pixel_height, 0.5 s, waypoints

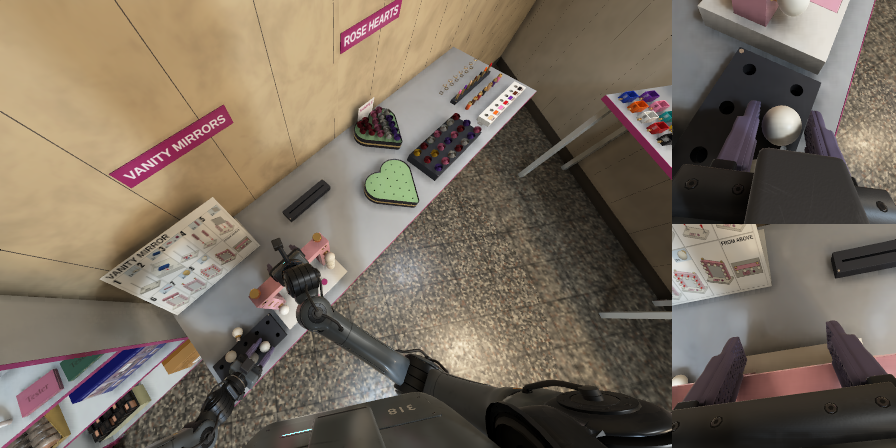R -173 709 167, -44 78 44, 71 0 70, 80. L -265 941 -112, 39 64 67, 87 0 -50, 47. Base. Head -10 68. Camera 988, 0 93 37, 100 0 0

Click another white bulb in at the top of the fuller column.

R283259274499500499500 L264346045500500500453 B500500500 E501500
